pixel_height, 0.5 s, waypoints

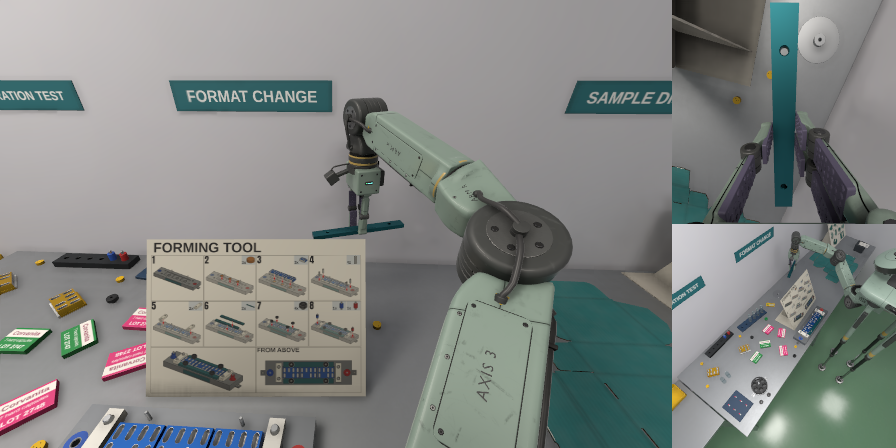R 59 317 565, 0 100 0, -25 0 97, 24. Base. Camera 540, 0 49 87, 100 0 0

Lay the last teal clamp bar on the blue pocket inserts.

R314206307500509500494 B500500500
